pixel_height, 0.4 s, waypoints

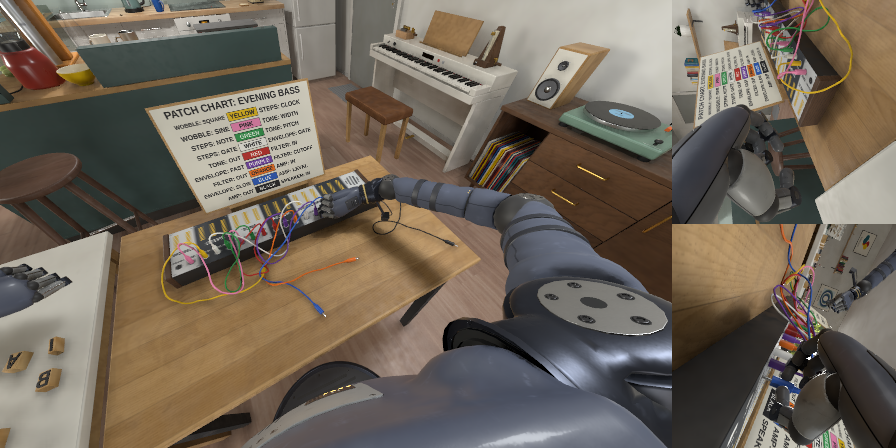R -46 525 504, -76 38 53, -58 0 -82, 0, tips 18 35 106, 19 56 108, 7 45 63, -10 43 55, -22 42 50. L -579 430 181, -38 71 60, -84 1 -54, 11, tips 17 -28 106, 17 -65 108, 6 -44 74, -10 -40 66, -22 -40 60. Base. Camera 606, 0 78 63, 100 0 0

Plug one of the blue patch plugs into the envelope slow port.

R322205070500500500499t502510495i502490495m500500500r500500500l500500500 L046287175500500500501t500501500i499500500m500500499r500500500l500500500 B500500500
